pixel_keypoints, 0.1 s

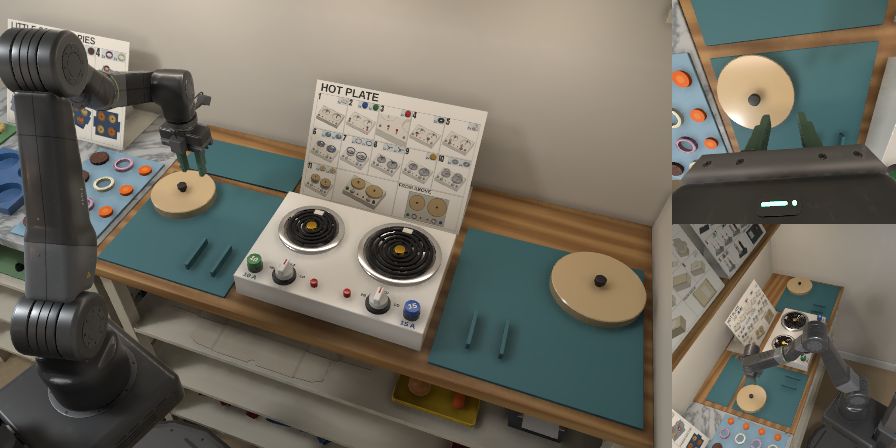R -345 -135 1397, 1 71 71, 93 25 -26, 38. Base. Camera 1019, -1 -71 -71

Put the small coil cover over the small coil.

R336355522336410521356418521 B500500500
